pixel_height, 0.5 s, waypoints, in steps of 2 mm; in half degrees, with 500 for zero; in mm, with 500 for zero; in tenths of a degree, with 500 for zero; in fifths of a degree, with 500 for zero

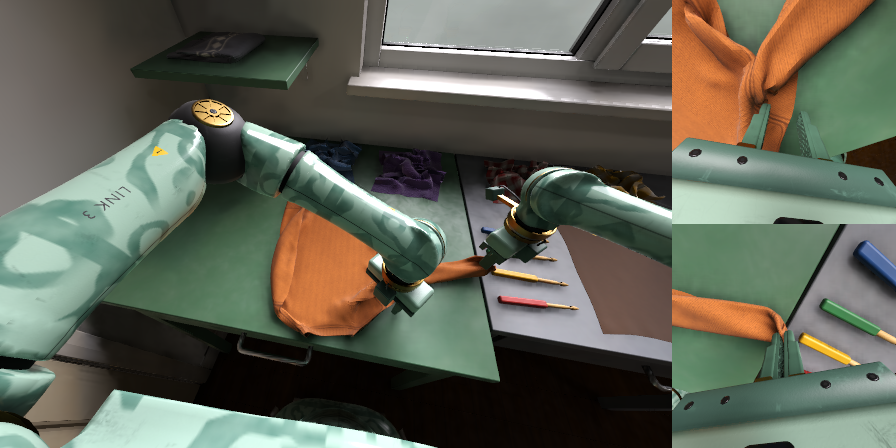R 336 462 254, 0 100 0, 87 0 50, 3. L 111 492 179, 0 100 0, 64 0 -77, 35. Base. Head 8 52. Camera 1267, 0 79 61, 100 0 0

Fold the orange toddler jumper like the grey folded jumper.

R487261403500500500503 L388300386500500500496 B500500500 E500499
